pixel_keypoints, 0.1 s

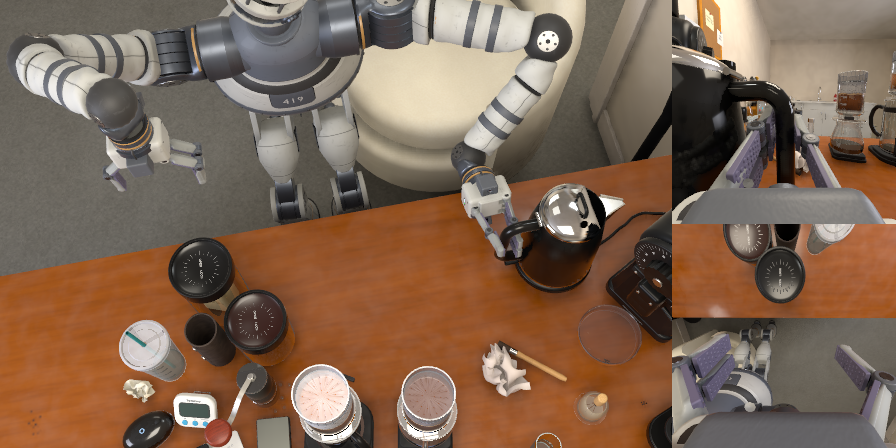R -286 -73 1254, 9 40 91, -98 18 2, 120. L 309 37 1373, 19 74 -65, -97 23 -3, 20. Camera 2215, -9 -40 -91

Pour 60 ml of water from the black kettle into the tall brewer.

R303378500 L649452489665526488676521488
